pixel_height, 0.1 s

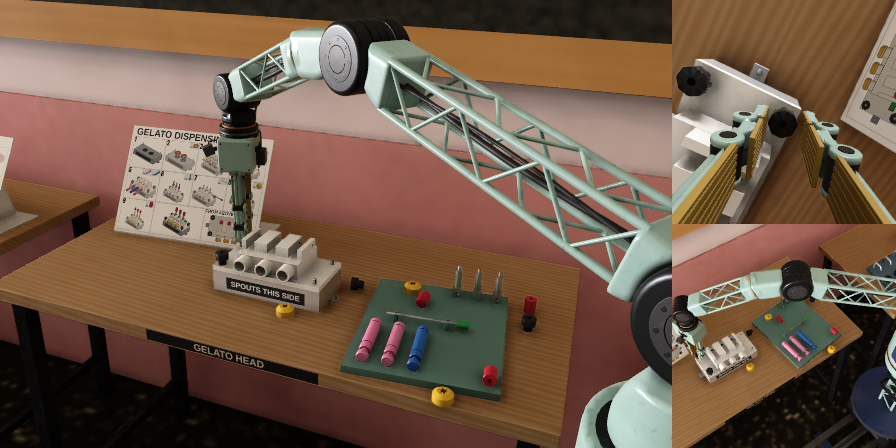R -213 654 1469, 0 100 0, 6 0 100, 37. Base. Camera 765, 1 40 92, 100 -2 0

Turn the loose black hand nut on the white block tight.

R242227111500481500486 B500500500
